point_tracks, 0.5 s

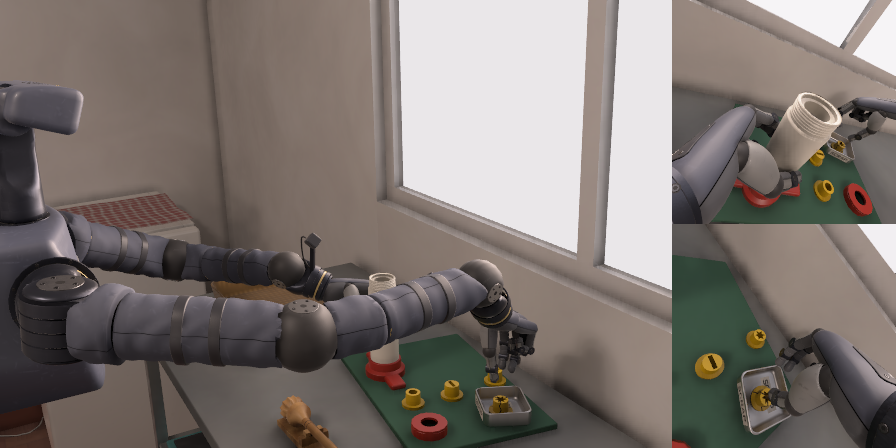R 282 247 1319, 5 95 29, 63 -26 73, 31, tips 15 23 124, 24 69 126, 6 69 125, -10 41 59, -21 40 54. L 94 186 1453, 53 66 -54, -81 21 -54, 44, tips 15 -15 124, 24 -72 125, 6 -75 125, -10 -43 56, -22 -42 51. Base. Camera 725, -5 -95 -29
0: (500.6, 302.6, 1.284)
1: (492.9, 373.6, 1.300)
2: (506.9, 361.7, 1.338)
3: (0.015, 0.023, 0.124)
4: (0.024, 0.069, 0.126)
5: (0.006, 0.069, 0.125)
6: (-0.010, 0.041, 0.059)
7: (-0.021, 0.040, 0.054)
10: (350.8, 277.3, 1.518)
11: (371.6, 326.6, 1.436)
12: (398.0, 317.2, 1.471)
13: (0.015, -0.015, 0.124)
14: (0.024, -0.072, 0.125)
15: (0.006, -0.075, 0.125)
16: (-0.010, -0.043, 0.056)
17: (-0.022, -0.042, 0.051)
base: (0.000, 0.000, 0.000)

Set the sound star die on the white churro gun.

0: (497.7, 288.0, 1.349)
1: (486.2, 354.3, 1.372)
2: (507.5, 346.5, 1.397)
4: (0.023, 0.069, 0.126)
5: (0.006, 0.070, 0.125)
6: (-0.010, 0.041, 0.065)
7: (-0.021, 0.039, 0.059)
10: (351.5, 279.0, 1.520)
11: (375.2, 327.3, 1.442)
12: (395.6, 320.1, 1.469)
13: (0.019, -0.061, 0.107)
14: (0.021, -0.050, 0.118)
15: (0.005, -0.053, 0.118)
16: (-0.010, -0.043, 0.055)
